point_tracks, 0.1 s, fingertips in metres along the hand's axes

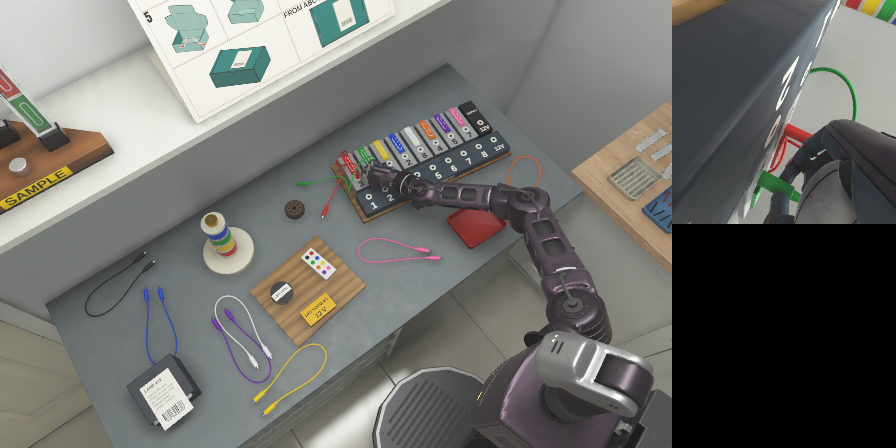R 106 -169 1396, -18 -66 73, -98 19 -7, 2, tips 14 29 90, 15 50 93, 6 38 52, -8 36 47, -18 35 43. Base. Camera 1261, -2 -42 -91
0: (383.0, 189.5, 1.308)
1: (376.3, 162.9, 1.396)
2: (368.6, 164.3, 1.395)
3 thumb: (0.014, 0.029, 0.090)
4 index: (0.015, 0.050, 0.093)
5 middle: (0.006, 0.038, 0.052)
6 ring: (-0.008, 0.036, 0.047)
7 little: (-0.018, 0.035, 0.043)
base: (0.000, 0.000, 0.000)

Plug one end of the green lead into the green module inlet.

0: (383.1, 188.3, 1.306)
1: (378.0, 161.4, 1.394)
2: (367.2, 163.4, 1.392)
3 thumb: (0.013, 0.021, 0.091)
4 index: (0.014, 0.058, 0.092)
5 middle: (0.006, 0.037, 0.054)
6 ring: (-0.008, 0.036, 0.048)
